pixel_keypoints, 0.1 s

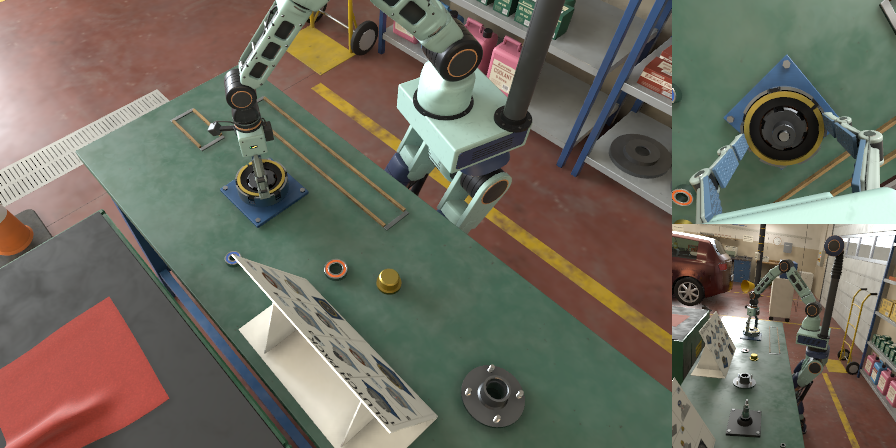R -195 -124 1355, 4 59 81, -25 -78 58, 122. Base. Camera 1077, -3 -59 -80

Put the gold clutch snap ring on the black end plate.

R416377500429461497420396502 B500500500
